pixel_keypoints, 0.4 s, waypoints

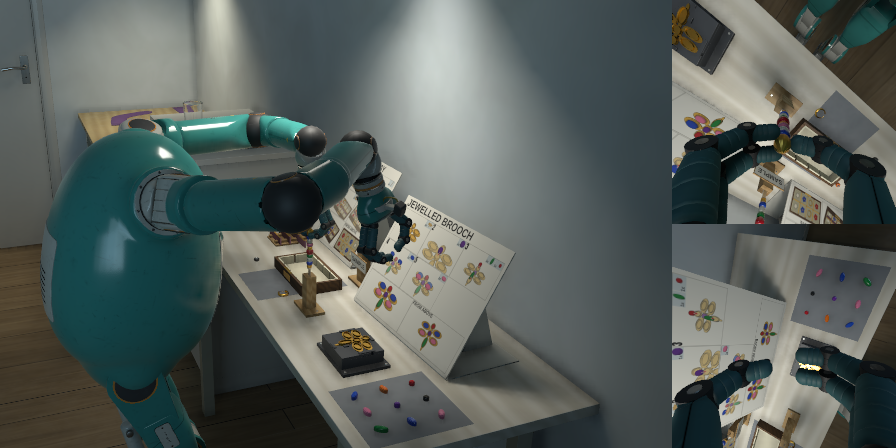R 114 63 1521, 31 87 38, -71 48 -52, 22, tips 0 -20 130, 12 19 131, -12 19 130. L -63 30 1828, -2 94 34, -85 -19 49, 7, tips 0 14 130, 12 -12 131, -12 -8 130. Base. Camera 846, 2 -94 -34

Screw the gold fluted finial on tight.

R538467500563537501548554499t500500500i500499500m500500500 L473446500465519494480517506t500503499i500496500m500493499 B500500500
